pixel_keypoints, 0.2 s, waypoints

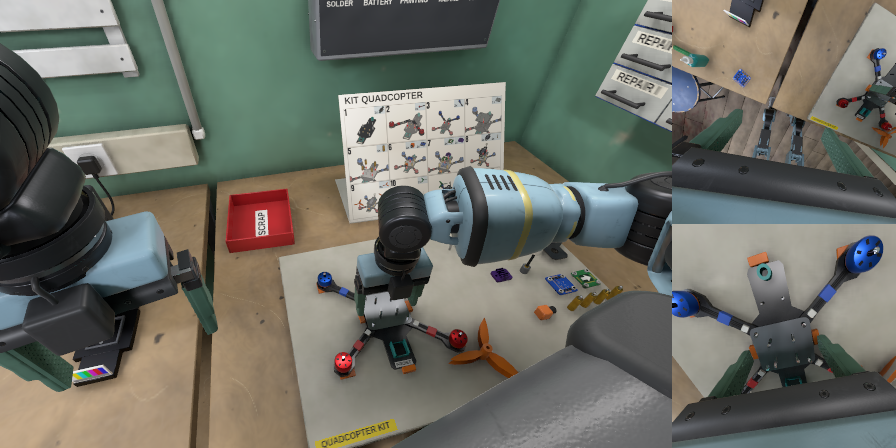R 93 144 585, 0 73 69, 98 -14 15, 90. L -176 107 284, 0 73 68, 91 -29 31, 110. Base. Head -25 43. Camera 1369, 0 -73 -68

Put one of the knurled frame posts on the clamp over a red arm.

R570532456530612456587590468 L223544499 B500500500
